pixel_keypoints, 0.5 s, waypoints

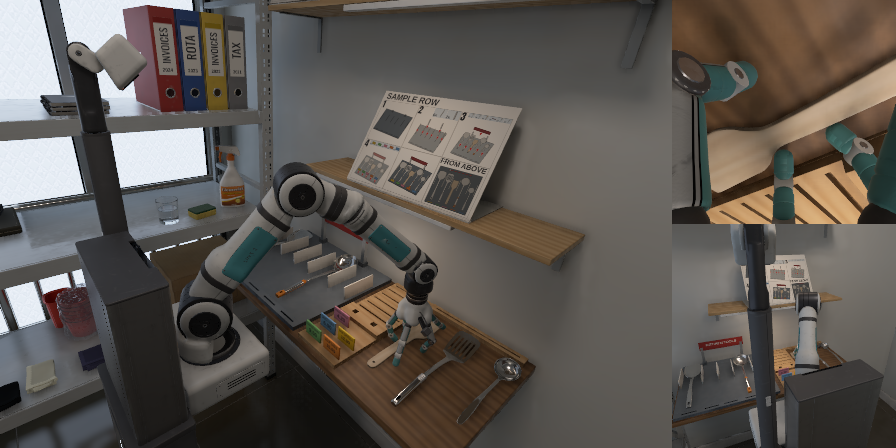R 221 343 1091, -2 90 44, -67 -34 67, 72, tips 0 -44 147, 113 -36 129, 26 36 146, -26 35 146, -110 -36 132. Base. Camera 748, 6 -91 -41

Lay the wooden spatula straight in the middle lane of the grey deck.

R582624478589686482565663477t500505494i499500500m497496494r504496494l497499497 B500500500
